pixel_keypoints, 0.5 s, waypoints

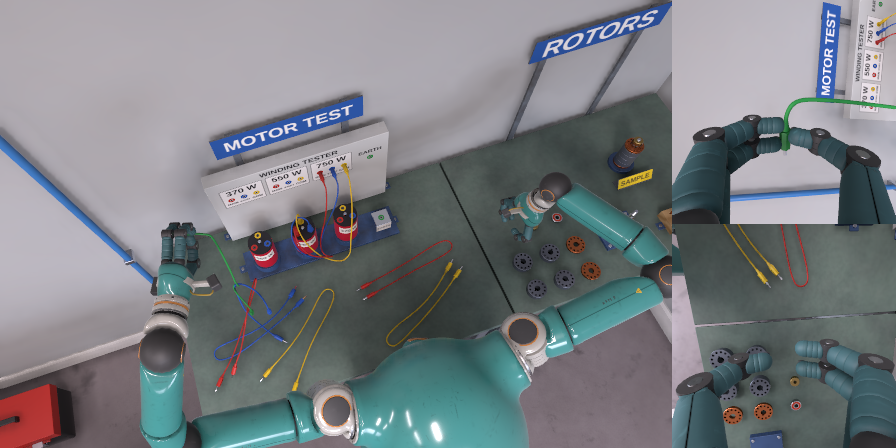R 479 5 1471, -17 39 90, -31 -89 33, 22, tips 0 -20 129, 12 19 130, -12 19 131. L -277 11 999, 3 -83 55, 12 55 83, 4, tips 0 12 130, 12 -7 130, -12 -9 131. Base. Camera 1548, -5 -43 -90

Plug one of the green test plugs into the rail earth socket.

R693474500t500500500i500501500m500500500 L418617491426529484424523488t500478482i500517489m500520487
